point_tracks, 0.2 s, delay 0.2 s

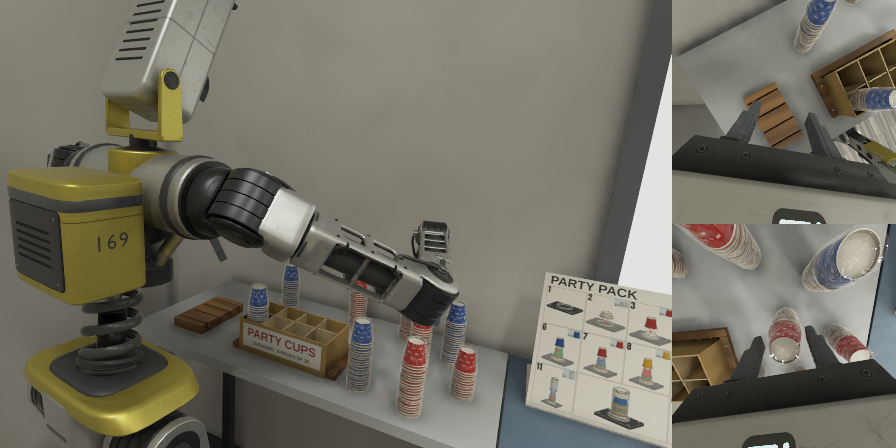R 207 221 987, -4 94 33, 94 14 -30, 57. L -326 80 1163, 31 88 37, 40 23 -89, 63. Base. Camera 555, 7 -97 -22
0: (427.6, 270.3, 0.948)
1: (405.8, 312.5, 0.999)
2: (438.4, 319.3, 0.976)
10: (200.6, 213.8, 1.119)
11: (221.3, 256.1, 1.126)
12: (216.9, 247.5, 1.200)
base: (0.000, 0.000, 0.000)

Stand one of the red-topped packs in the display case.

0: (426.2, 281.7, 0.954)
1: (405.4, 323.2, 1.004)
2: (436.1, 329.8, 0.983)
10: (200.7, 213.9, 1.120)
11: (221.3, 256.1, 1.127)
12: (216.9, 247.6, 1.200)
